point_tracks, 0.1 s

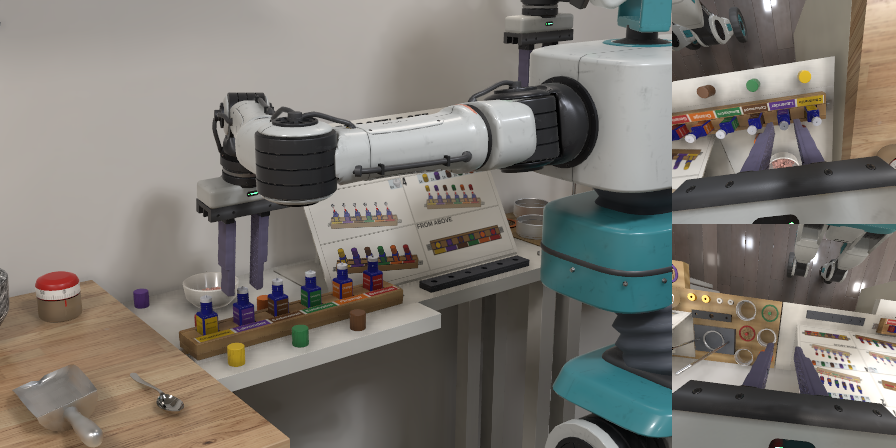R 368 -216 1703, 2 96 29, -84 17 -52, 38. L -139 87 1368, -6 91 40, -83 18 -53, 36. Base. Camera 554, -2 -96 -29
0: (537.6, 39.7, 1.668)
1: (546.0, 104.0, 1.718)
2: (523.2, 107.4, 1.688)
10: (243.0, 207.1, 1.320)
11: (224.5, 285.7, 1.353)
12: (257.8, 277.7, 1.383)
base: (0.000, 0.000, 0.000)

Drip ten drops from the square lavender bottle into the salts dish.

0: (537.7, 39.9, 1.668)
1: (546.1, 104.2, 1.718)
2: (523.3, 107.6, 1.688)
10: (240.1, 202.8, 1.324)
11: (226.0, 284.4, 1.348)
12: (256.9, 274.8, 1.383)
